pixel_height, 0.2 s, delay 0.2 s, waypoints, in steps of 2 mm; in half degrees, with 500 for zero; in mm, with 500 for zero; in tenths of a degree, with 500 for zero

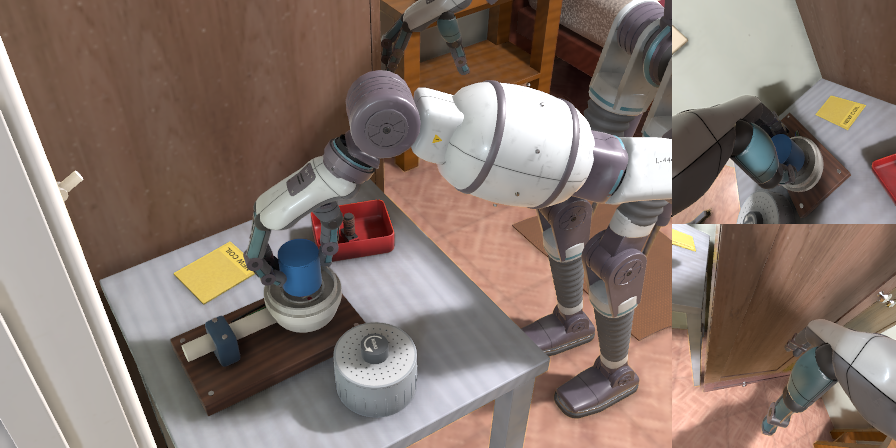R 132 774 1341, 0 100 1, -99 0 13, 119, tips 21 -14 152, 30 130 154, 6 130 155. L -94 721 751, 0 100 0, 96 0 27, 46, tips 21 -24 153, 31 -90 155, 5 -89 155. Base. Camera 1659, -4 66 75, 100 6 0

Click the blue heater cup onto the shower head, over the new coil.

R425066442500500500500t500500500i500500500 L298260468500500500486t504465491i498523495m501512497 B500500500
